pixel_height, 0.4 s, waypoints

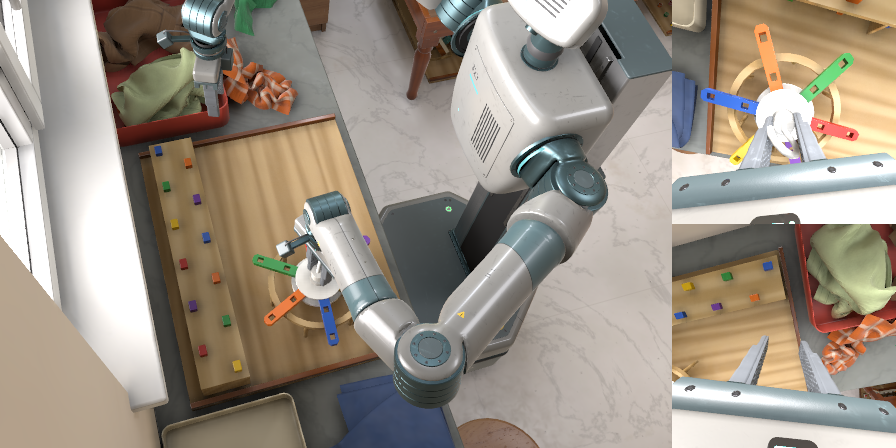R -174 1241 941, 0 100 0, 7 0 100, 52. L 63 1330 574, 0 100 0, -62 0 79, 33. Base. Camera 1465, 7 89 46, 100 -7 0

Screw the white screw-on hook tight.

R215099223 L318271135500501500525 B500500500
